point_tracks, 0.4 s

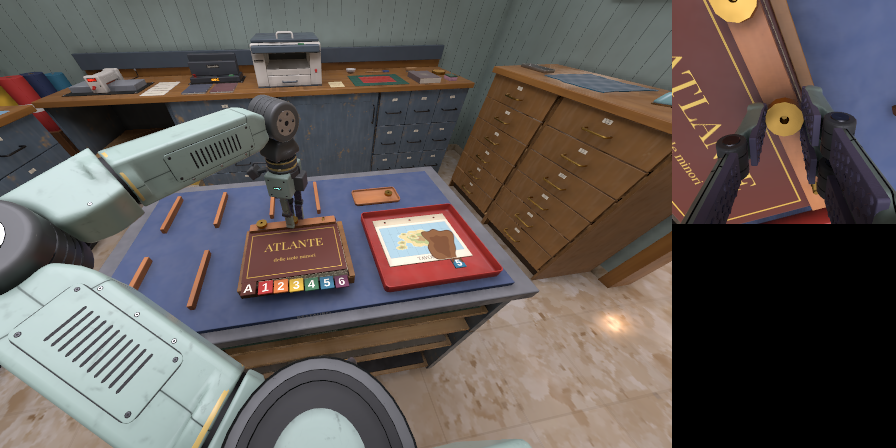R -113 -18 580, 0 71 71, 21 -69 69, 24. Base. Camera 1350, 0 -71 -71
0: (283.9, 176.6, 0.496)
1: (288.5, 222.1, 0.565)
2: (294.3, 210.7, 0.596)
base: (0.000, 0.000, 0.000)

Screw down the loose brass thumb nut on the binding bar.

0: (284.1, 176.4, 0.497)
1: (285.3, 218.5, 0.574)
2: (297.6, 213.4, 0.588)
